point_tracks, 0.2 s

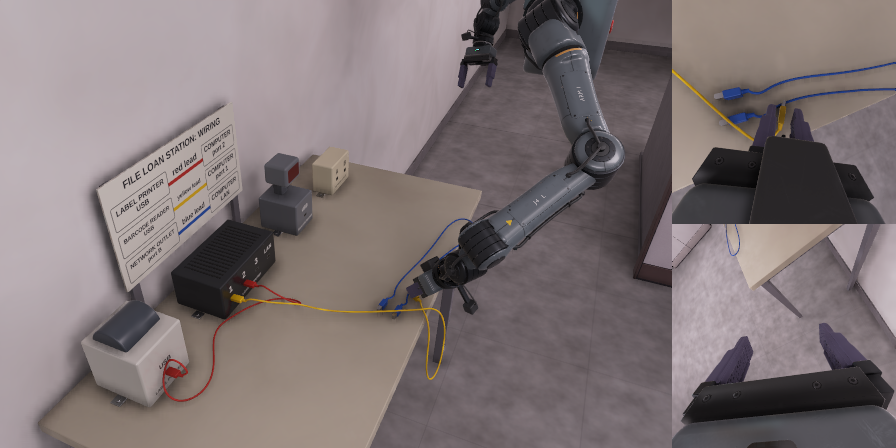R 475 -482 1894, -20 98 -2, -73 -14 67, 94. L 195 155 1324, -35 34 87, 82 -33 46, 24. Base. Camera 1708, 0 -82 -58
0: (480.6, 48.1, 1.897)
1: (489.1, 81.6, 1.856)
2: (459.1, 82.8, 1.932)
10: (442.8, 274.7, 1.219)
11: (423.5, 284.3, 1.334)
12: (409.7, 291.4, 1.313)
base: (0.000, 0.000, 0.000)

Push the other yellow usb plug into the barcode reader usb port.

0: (480.6, 48.2, 1.897)
1: (489.1, 81.7, 1.856)
2: (459.0, 82.8, 1.932)
10: (441.8, 279.3, 1.228)
11: (422.6, 288.6, 1.342)
12: (408.9, 295.7, 1.322)
